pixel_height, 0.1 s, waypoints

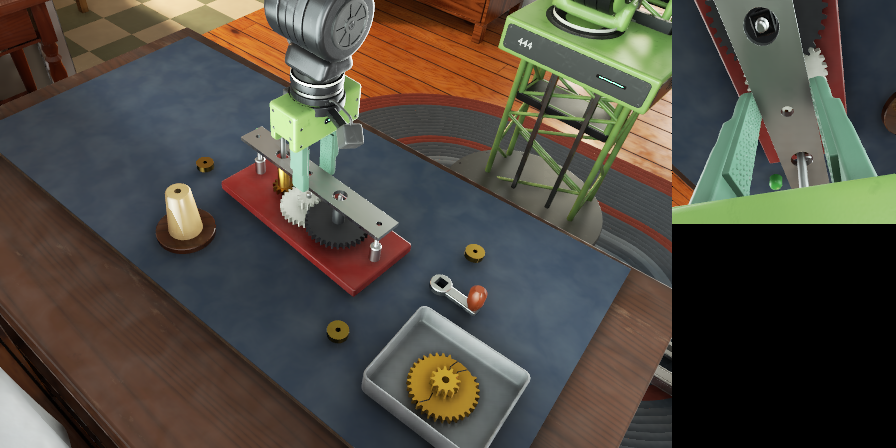R -4 508 565, 0 100 0, -71 0 -71, 39. Camera 606, 4 73 69, 100 -5 0

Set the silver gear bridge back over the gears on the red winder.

R313182089500499500461
